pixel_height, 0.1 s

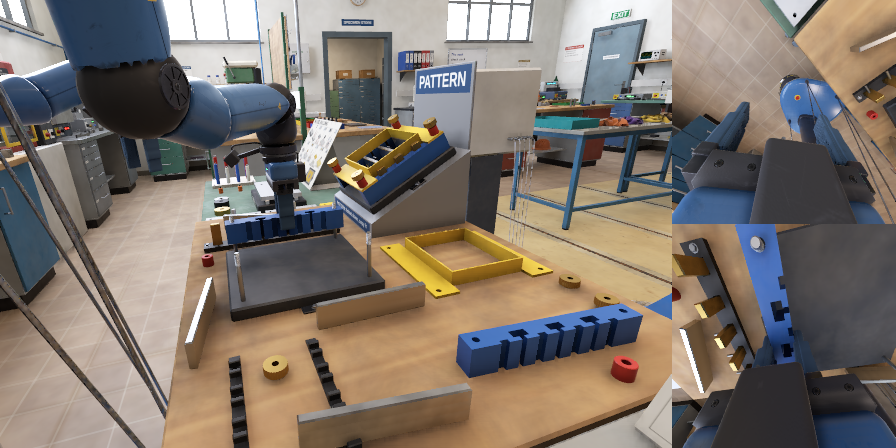R -112 235 690, 1 100 0, 30 0 -95, 28. L -463 138 856, 0 100 0, 80 0 -61, 94. Base. Camera 313, -1 34 94, 100 4 0

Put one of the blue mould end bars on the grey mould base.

R284219077500500500472 L143164175500500500500 B500500500
